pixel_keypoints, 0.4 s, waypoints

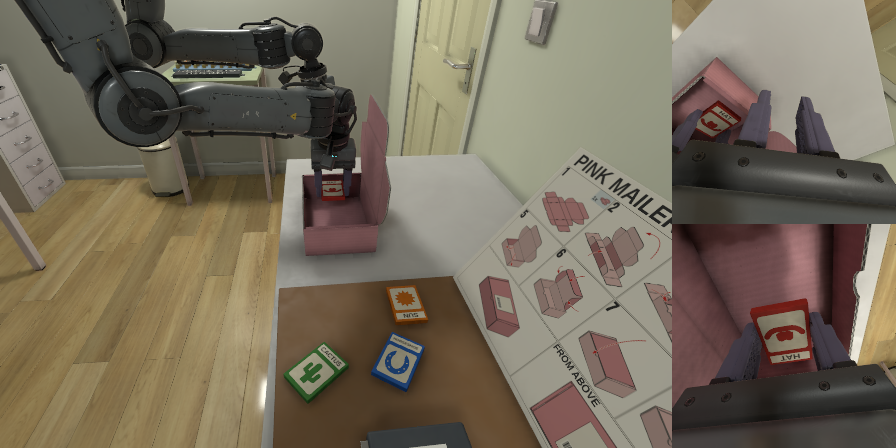R -8 -82 840, -1 72 69, -100 4 -6, 54. L -31 -246 925, 17 79 58, 64 -54 54, 30. Base. Camera 495, 0 -81 -58

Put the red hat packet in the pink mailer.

R496413538514474535478475534 L478287500
